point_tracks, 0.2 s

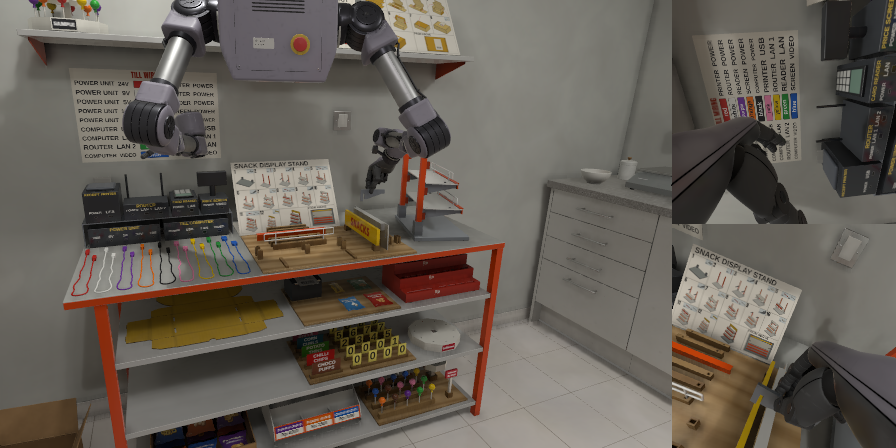R 128 -125 1622, -25 95 19, -29 -26 92, 0, tips 15 41 123, 21 54 125, 5 53 124, -12 42 56, -28 40 51. L -606 -241 1421, -87 47 13, 14 49 -86, 96, tips 15 12 123, 26 -105 124, 5 -106 125, -16 -106 122, -40 -102 103. Base. Camera 555, 2 -96 -29
0: (378.3, 157.4, 1.600)
1: (370.6, 189.6, 1.613)
2: (368.6, 188.6, 1.632)
3: (0.015, 0.041, 0.123)
4: (0.021, 0.054, 0.125)
5: (0.005, 0.053, 0.124)
6: (-0.012, 0.042, 0.056)
7: (-0.028, 0.040, 0.051)
10: (178.2, 130.0, 1.405)
11: (143.4, 155.0, 1.371)
12: (151.6, 142.6, 1.471)
13: (0.015, 0.012, 0.123)
14: (0.026, -0.105, 0.124)
15: (0.005, -0.106, 0.125)
16: (-0.016, -0.106, 0.122)
17: (-0.040, -0.102, 0.103)
base: (0.000, 0.000, 0.000)

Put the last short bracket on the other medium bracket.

0: (379.1, 157.3, 1.599)
1: (371.3, 189.5, 1.612)
2: (369.3, 188.5, 1.631)
3: (0.022, 0.081, 0.097)
4: (0.019, 0.031, 0.113)
5: (0.005, 0.034, 0.112)
7: (-0.027, 0.040, 0.051)
10: (178.9, 130.3, 1.405)
11: (144.1, 155.3, 1.370)
12: (152.3, 142.9, 1.470)
base: (-0.019, -0.042, -0.087)
